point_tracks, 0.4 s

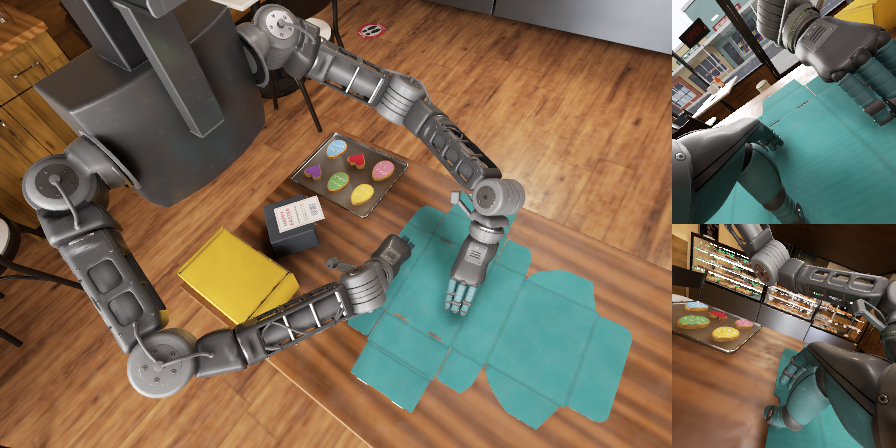R 122 77 928, 9 24 97, 63 -76 13, 37, tips 24 22 124, 21 74 125, 4 74 125, -12 75 122. L 278 132 866, 15 57 81, 50 -75 43, 96, tips 16 12 123, 21 -106 124, 4 -107 125, -13 -107 122. Base. Camera 839, -14 -56 -82
0: (388.3, 246.1, 0.812)
1: (378.9, 264.4, 0.924)
2: (393.5, 246.0, 0.932)
3: (0.024, 0.022, 0.124)
4: (0.021, 0.074, 0.125)
5: (0.004, 0.074, 0.125)
6: (-0.012, 0.075, 0.122)
10: (466.1, 255.4, 0.769)
11: (468.7, 261.6, 0.891)
12: (450.2, 304.3, 0.841)
13: (0.016, 0.012, 0.123)
14: (0.021, -0.106, 0.124)
15: (0.004, -0.107, 0.125)
16: (-0.013, -0.107, 0.122)
base: (0.000, 0.000, 0.000)

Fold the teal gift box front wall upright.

0: (378.6, 242.3, 0.820)
1: (378.0, 266.5, 0.926)
2: (392.9, 245.6, 0.934)
3: (0.005, 0.017, 0.124)
6: (-0.012, 0.074, 0.122)
10: (463.2, 260.4, 0.781)
11: (466.6, 262.4, 0.904)
12: (448.1, 305.7, 0.859)
13: (0.016, 0.013, 0.123)
15: (0.002, -0.104, 0.128)
